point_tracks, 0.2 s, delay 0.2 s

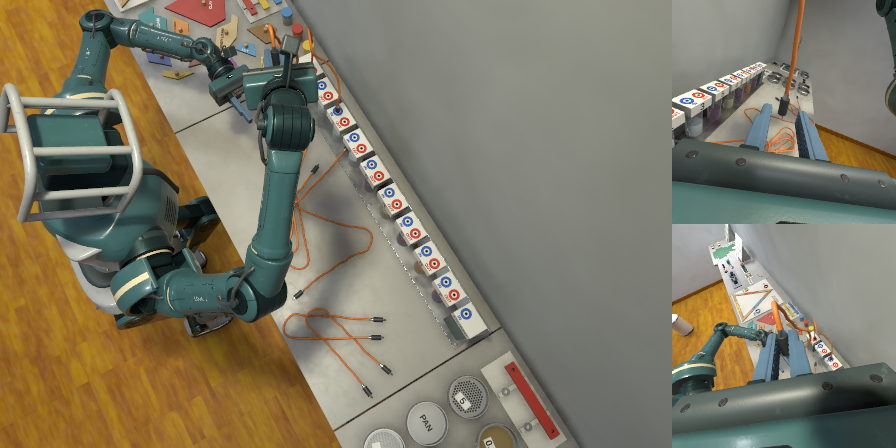R -102 -281 864, -17 -70 69, 98 -15 9, 13. L -202 -275 1282, 61 78 -13, -77 55 -32, 30. Base. Camera 1429, 4 -29 -96
0: (281.2, 93.4, 0.781)
1: (264.6, 56.9, 0.862)
2: (283.9, 54.5, 0.865)
10: (225.8, 77.2, 1.298)
11: (245.6, 117.8, 1.274)
12: (262.2, 108.0, 1.290)
base: (0.000, 0.000, 0.000)

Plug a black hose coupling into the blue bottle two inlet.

0: (281.7, 93.5, 0.781)
1: (268.7, 56.5, 0.863)
2: (280.8, 55.1, 0.865)
10: (234.9, 90.5, 1.303)
11: (254.4, 129.9, 1.272)
12: (271.0, 120.3, 1.289)
